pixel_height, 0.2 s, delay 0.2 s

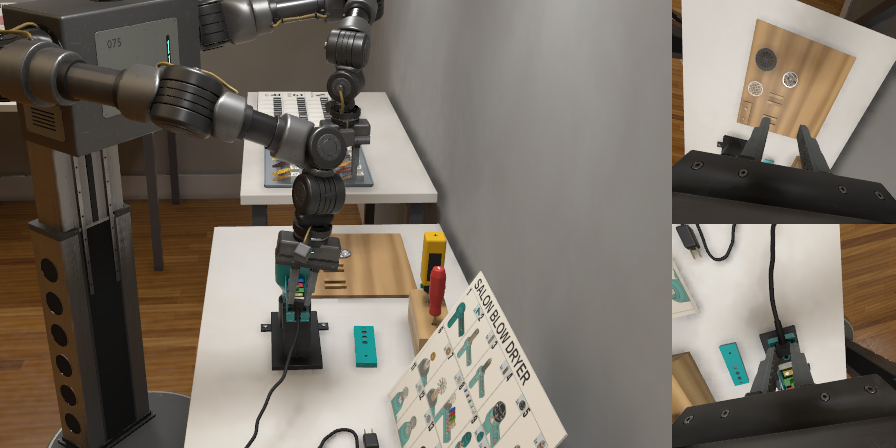R -49 724 1217, -15 99 -1, -99 -15 -8, 19. L 33 649 1662, 0 100 0, 99 0 14, 38. Base. Camera 900, 1 43 90, 100 -2 0

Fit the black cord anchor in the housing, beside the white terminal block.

R298300169500500500481 L342171251 B500500500
